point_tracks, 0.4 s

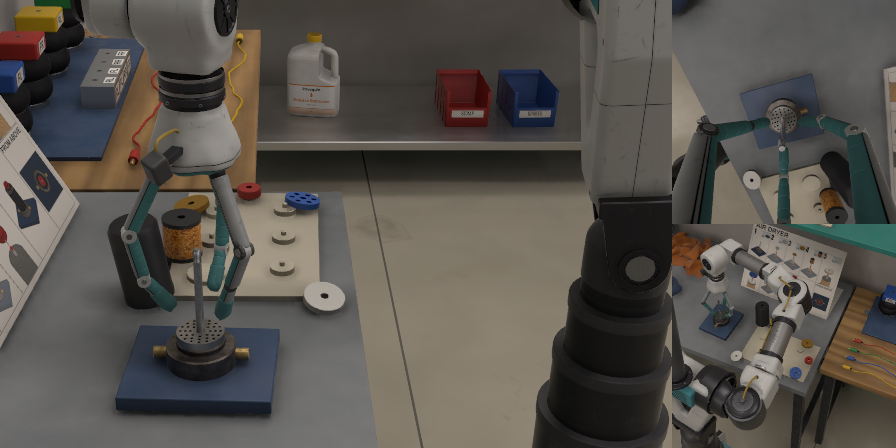R -133 71 1000, -2 90 44, -70 -33 64, 48, tips 0 -31 199, 27 15 199, -26 15 198. Base. Camera 606, 2 -89 -45
0: (195.5, 184.3, 0.948)
1: (222.3, 308.2, 0.978)
2: (180.1, 282.5, 1.022)
3: (0.000, -0.031, 0.199)
4: (0.027, 0.015, 0.199)
5: (-0.026, 0.015, 0.198)
base: (0.000, 0.000, 0.000)

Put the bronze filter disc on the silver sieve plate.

0: (199.0, 125.3, 1.035)
1: (234.8, 240.6, 1.061)
2: (189.7, 219.7, 1.114)
3: (0.000, -0.037, 0.199)
4: (0.031, 0.018, 0.199)
5: (-0.031, 0.017, 0.199)
